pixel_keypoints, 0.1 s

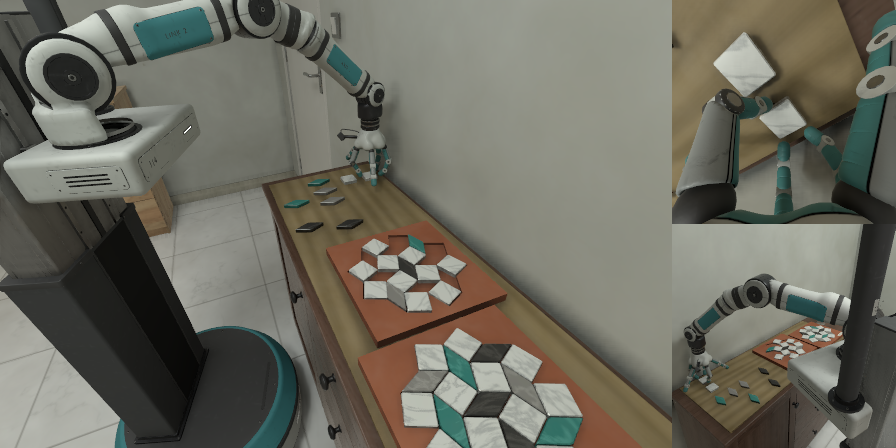R 117 -181 1096, 6 82 56, 95 -23 23, 56, tips 0 -36 146, 113 -37 129, 21 29 147, -21 29 146, -113 -36 129. Base. Camera 1315, -6 -82 -57

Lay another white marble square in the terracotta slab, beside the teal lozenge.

R533374506525427507542422505t500504500i500500500m497496500r502498500l500500500 B500500500
